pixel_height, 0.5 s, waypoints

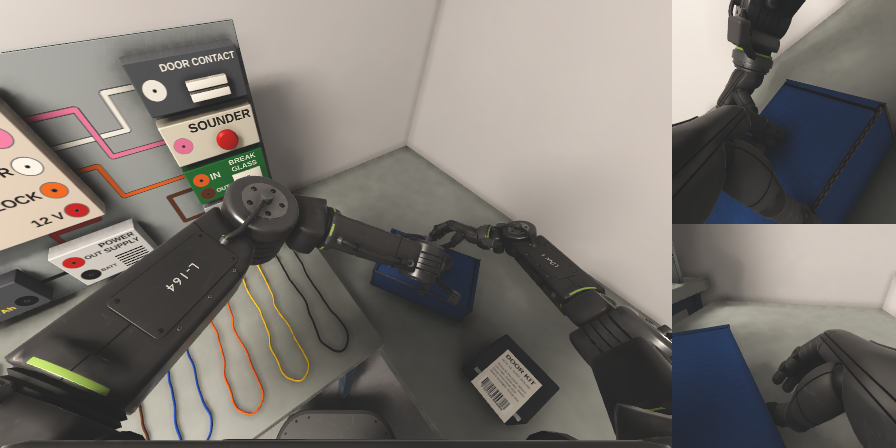R 284 608 437, -65 75 -10, -30 -13 95, 19, tips 13 24 105, 18 55 105, 4 55 105, -10 56 102, -23 57 92. L 238 573 302, 5 100 -3, -72 2 -69, 81, tips 12 7 104, 18 -87 105, 3 -87 105, -11 -86 102, -23 -84 88. Base. Head 0 50. Camera 666, 0 77 64, 100 0 0

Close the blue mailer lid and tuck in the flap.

R434242058500500500503t502497501l500501500 L432279089500500503500t500501500i500501501m502499502r500500500l500499500 B500500500
